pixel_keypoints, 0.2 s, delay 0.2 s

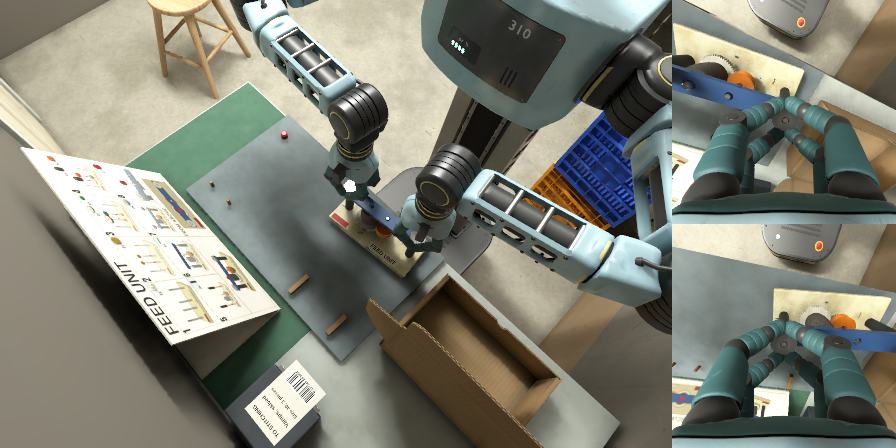R 29 -73 820, -1 39 92, 81 54 -22, 0, tips 20 -4 131, 19 8 131, -19 7 131, -19 -7 130. L 149 23 780, -1 40 92, 92 36 -14, 0, tips 20 8 129, 19 -5 131, -19 -6 130, -19 7 131. Base. Camera 847, 1 -40 -92

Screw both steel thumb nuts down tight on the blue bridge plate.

R518388496506434497523447494t499486500i500511500m500512500r500488500 L595473495591520495570511496t499511501i500487500m500487500r500512500 B500500500
